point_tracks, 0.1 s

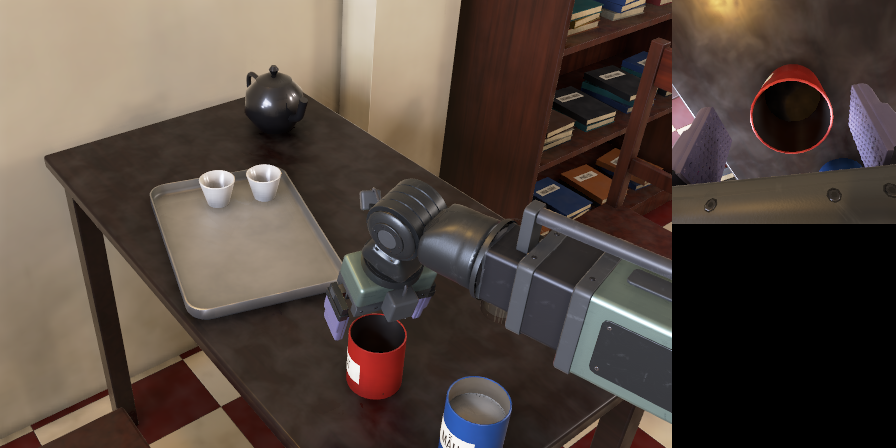R 46 106 923, -15 60 78, 92 -21 34, 94. Camera 1482, 3 -81 -58
0: (393.7, 253.7, 0.829)
1: (330.0, 321.9, 0.903)
2: (414.3, 298.7, 0.942)

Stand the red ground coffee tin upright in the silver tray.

0: (392.2, 269.5, 0.842)
1: (329.5, 335.5, 0.917)
2: (412.8, 312.0, 0.955)
